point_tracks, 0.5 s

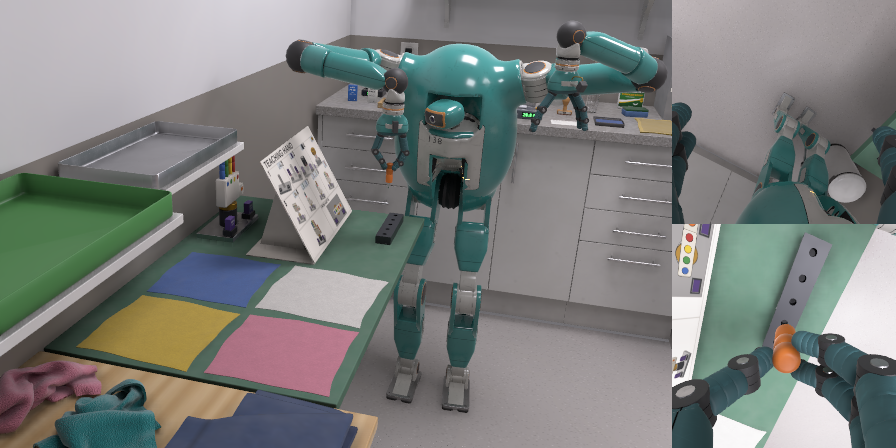R 152 -169 2025, -4 94 35, 99 -2 15, 10, tips 0 -15 145, 12 14 147, -12 12 146. L 593 -263 1902, -3 93 36, -96 7 -27, 126, tips 0 75 145, 12 -74 147, -12 -74 147. Base. Camera 776, 3 -93 -36
0: (391.3, 121.8, 1.983)
1: (383.4, 163.5, 2.022)
2: (393.8, 163.5, 2.027)
3: (0.000, -0.015, 0.145)
4: (0.012, 0.014, 0.147)
5: (-0.012, 0.012, 0.146)
10: (564.0, 79.3, 1.859)
11: (533.2, 125.5, 1.883)
12: (581.3, 123.5, 1.922)
13: (0.000, 0.075, 0.145)
14: (0.012, -0.074, 0.147)
15: (-0.012, -0.074, 0.147)
base: (0.000, 0.000, 0.000)

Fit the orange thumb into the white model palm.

0: (373.9, 88.8, 1.952)
1: (367.8, 131.7, 1.993)
2: (374.9, 131.8, 1.996)
3: (0.000, -0.006, 0.142)
4: (0.012, 0.006, 0.144)
5: (-0.012, 0.006, 0.143)
10: (564.0, 79.3, 1.859)
11: (533.2, 125.6, 1.883)
12: (581.4, 123.5, 1.922)
